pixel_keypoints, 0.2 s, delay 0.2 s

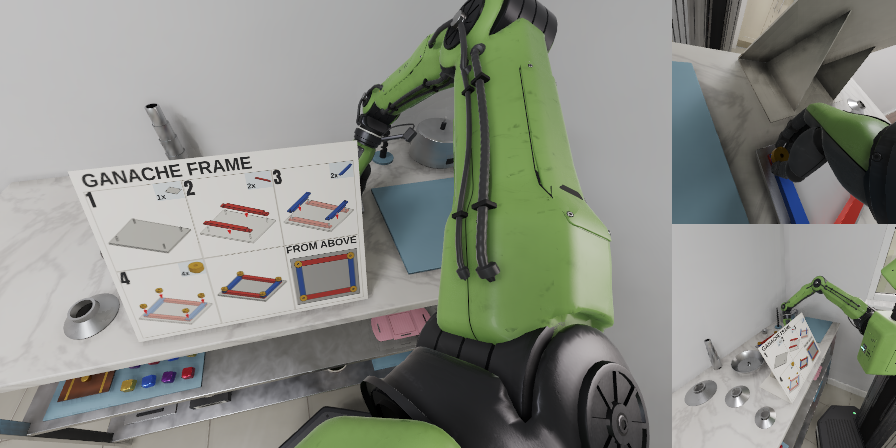R 45 -67 671, 3 62 79, -69 58 -43, 20, tips 16 27 125, 24 62 126, 7 62 125, -10 40 61. Base. Head -38 48. Camera 493, 0 -67 -74

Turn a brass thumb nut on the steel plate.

R519402501520456495514462506t503534486i497481493m498482492r500501496 B500500500
